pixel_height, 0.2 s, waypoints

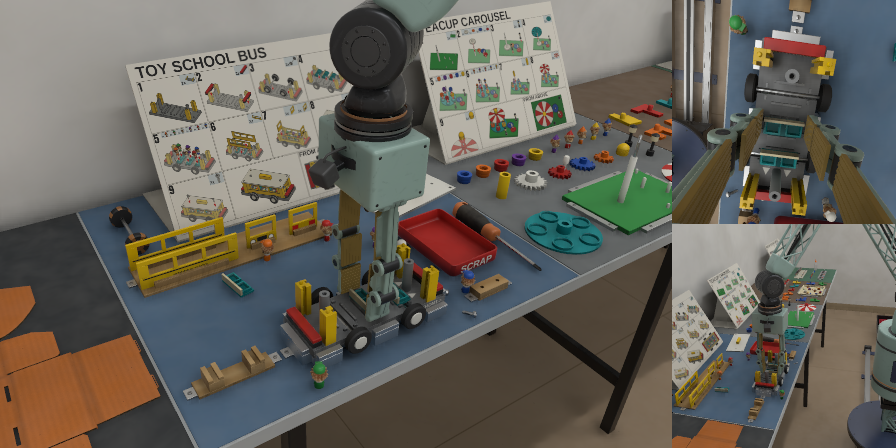R 46 517 647, -1 100 0, -53 0 85, 57. Base. Camera 579, 1 54 84, 100 -2 0

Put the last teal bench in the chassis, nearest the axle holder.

R357267094500500500500 B500500500
